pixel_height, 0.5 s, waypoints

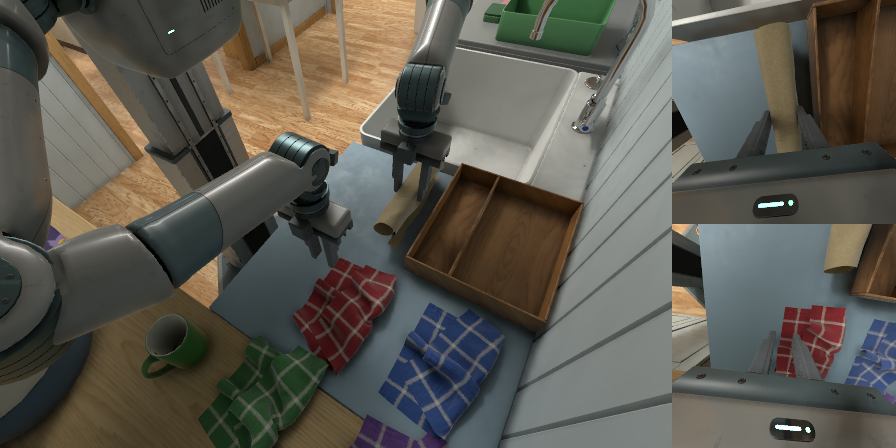R -86 582 347, 0 100 0, 84 0 -55, 31. L 107 594 517, 0 100 1, 83 0 -56, 47. Base. Camera 669, -9 81 59, 99 11 0

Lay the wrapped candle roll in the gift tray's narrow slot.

R323254087500500500500 L423195074500500500497 B499500500
